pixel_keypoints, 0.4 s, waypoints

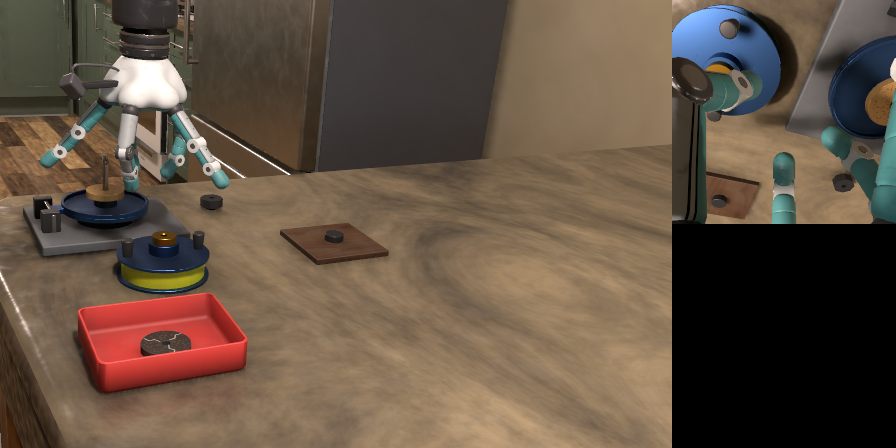R -250 -67 987, -11 93 34, 10 -33 94, 59, tips 0 -38 147, 109 -35 132, 22 30 146, -22 30 146, -112 -37 130. Base. Camera 421, 10 -93 -34

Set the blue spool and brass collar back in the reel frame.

R331345467331501471327470465t500500500i504499496m500500500r501499500l500500500
